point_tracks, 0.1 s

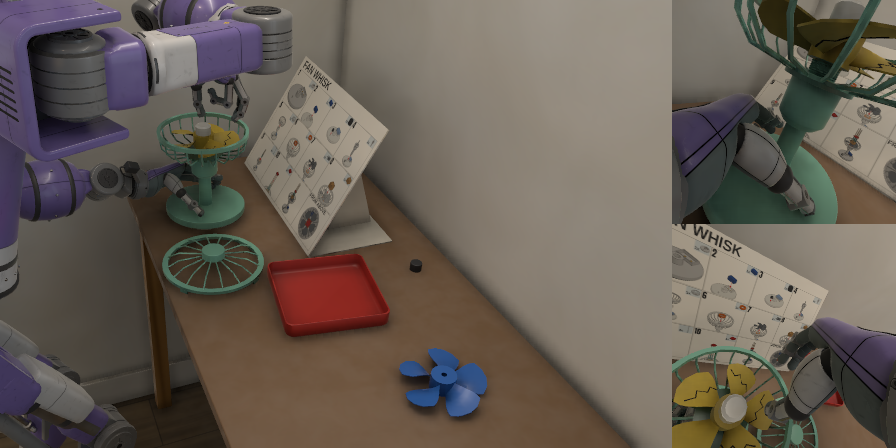R -230 -220 1389, -7 84 53, 100 9 -1, 52, tips 15 13 124, 24 80 125, 6 80 125, -10 40 67. L -278 -62 1527, 83 51 23, -22 67 -71, 96, tips 19 9 123, 21 -106 124, 4 -106 125, -13 -106 122. Base. Camera 822, 7 -84 -53
0: (216.4, 51.6, 1.325)
1: (199.5, 109.5, 1.390)
2: (236.0, 112.6, 1.389)
3: (0.015, 0.013, 0.124)
4: (0.024, 0.080, 0.125)
5: (0.006, 0.080, 0.125)
6: (-0.010, 0.040, 0.067)
10: (157.2, 164.7, 1.500)
11: (196.8, 211.9, 1.486)
12: (215.5, 177.5, 1.568)
13: (0.019, 0.009, 0.123)
14: (0.021, -0.106, 0.124)
15: (0.004, -0.106, 0.125)
16: (-0.013, -0.106, 0.122)
base: (0.000, 0.000, 0.000)

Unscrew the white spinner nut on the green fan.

0: (203.7, 48.4, 1.350)
1: (189.4, 103.6, 1.422)
2: (222.1, 110.3, 1.405)
3: (0.015, 0.012, 0.124)
6: (-0.010, 0.040, 0.066)
10: (157.1, 167.2, 1.503)
11: (196.1, 214.6, 1.488)
12: (215.2, 180.7, 1.571)
13: (0.013, 0.008, 0.123)
16: (-0.017, -0.100, 0.123)
